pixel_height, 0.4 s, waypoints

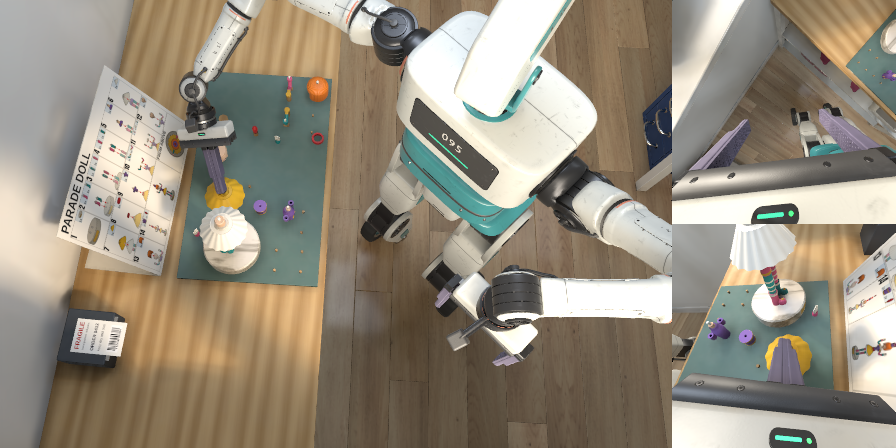R -262 1369 582, 16 74 -66, -96 26 5, 0. L 258 1033 172, 0 100 0, -69 0 73, 128. Base. Camera 1436, 2 94 33, 100 -2 0

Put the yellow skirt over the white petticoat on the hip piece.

R219187063501500514500 L470328403 B500500500
